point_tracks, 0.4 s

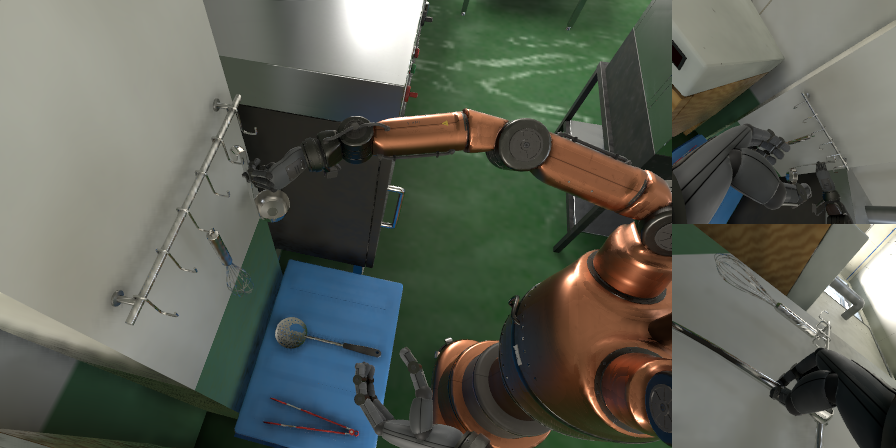R -169 -100 820, -92 -15 36, -34 75 -56, 0, tips 13 36 103, 14 46 105, 6 38 53, -8 28 79. L 58 169 505, -27 -88 39, 83 -42 -37, 46, tips 12 -10 104, 18 -68 105, 3 -68 105, -11 -69 102. Camera 2175, 0 -49 -87
0: (303.4, 178.9, 0.778)
1: (250.4, 168.1, 0.826)
2: (245.7, 175.2, 0.815)
3: (0.013, 0.036, 0.103)
4: (0.014, 0.046, 0.105)
5: (0.006, 0.038, 0.053)
6: (-0.008, 0.028, 0.079)
10: (417.9, 476.4, 0.458)
11: (407.8, 355.9, 0.493)
12: (359.8, 372.2, 0.517)
13: (0.012, -0.010, 0.104)
14: (0.018, -0.068, 0.105)
15: (0.003, -0.068, 0.105)
16: (-0.011, -0.069, 0.102)

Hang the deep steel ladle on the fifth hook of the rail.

0: (300.1, 179.6, 0.779)
1: (247.5, 168.7, 0.828)
2: (242.7, 175.7, 0.816)
3: (0.019, 0.067, 0.083)
4: (0.021, 0.014, 0.085)
5: (0.006, 0.037, 0.053)
10: (418.3, 476.1, 0.457)
11: (408.2, 355.7, 0.492)
12: (360.3, 371.9, 0.517)
13: (0.013, -0.010, 0.104)
14: (0.018, -0.069, 0.105)
